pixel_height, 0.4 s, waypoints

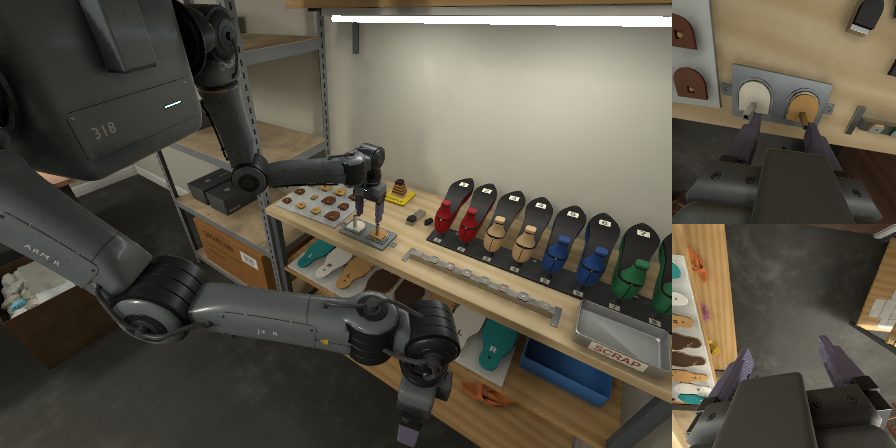R 111 583 262, 0 100 0, -36 0 -93, 94. L 87 605 878, 0 100 0, 80 0 -60, 63. Base. Camera 699, -2 59 81, 100 4 0

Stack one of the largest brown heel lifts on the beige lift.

R412405115 L333206068500496501500 B500500500
